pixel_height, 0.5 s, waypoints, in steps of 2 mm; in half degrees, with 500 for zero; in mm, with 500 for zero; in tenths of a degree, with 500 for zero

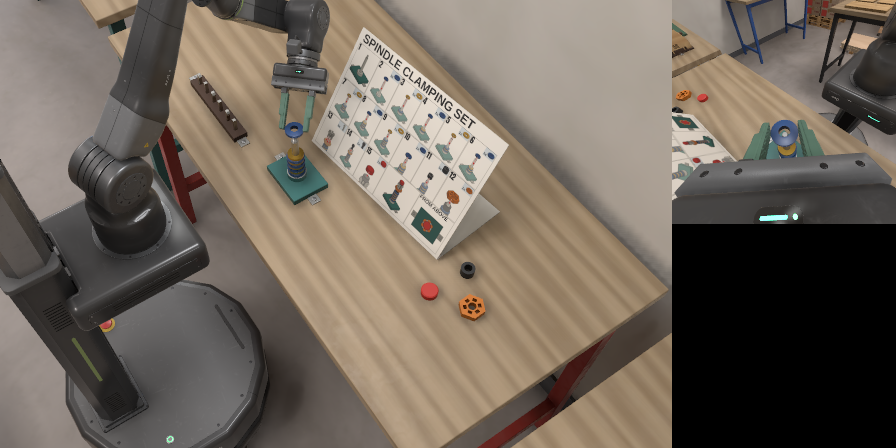R -90 1221 1053, -13 57 -81, -99 0 16, 39. Base. Camera 2249, 0 83 55, 100 0 0

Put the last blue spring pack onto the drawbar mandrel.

R294134499500500500494 B500500500
